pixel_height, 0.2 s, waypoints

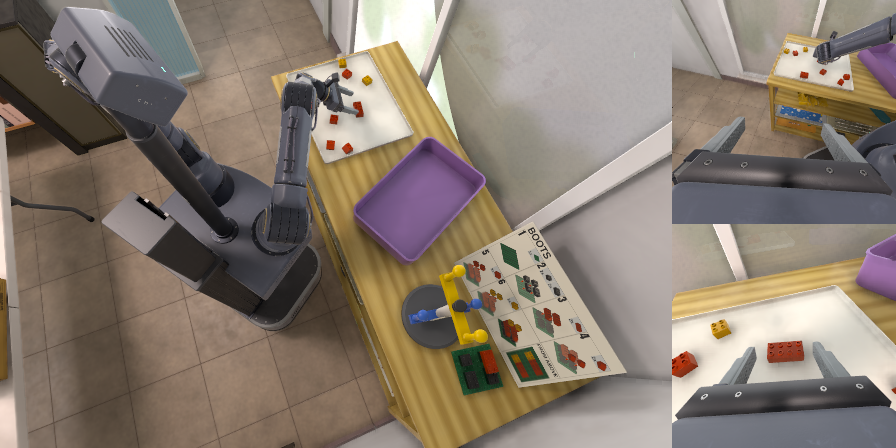R 91 1096 926, 82 56 15, 19 0 -98, 81. L -548 840 812, 68 62 40, 52 0 -86, 110. Base. Camera 1156, 2 94 35, 100 -2 0

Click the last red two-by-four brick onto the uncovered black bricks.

R351102060500500500500 L151071316500500500500 B500500500
